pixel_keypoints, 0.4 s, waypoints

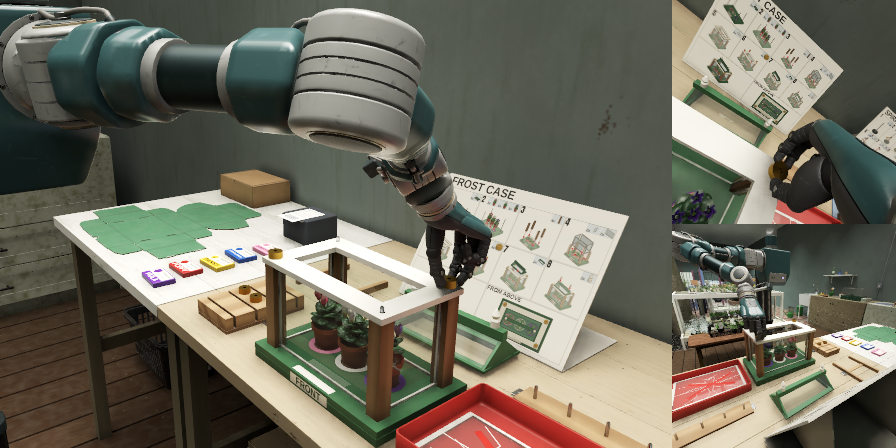R 173 82 907, -1 95 30, 80 -17 58, 18, tips 15 30 124, 24 64 125, 6 63 125, -10 40 63, -21 39 57. Base. Camera 565, 1 -95 -30

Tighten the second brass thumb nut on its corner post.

R616465500604576515619578486t501509498i499495499m500494498r500500496l500501496 B500500500
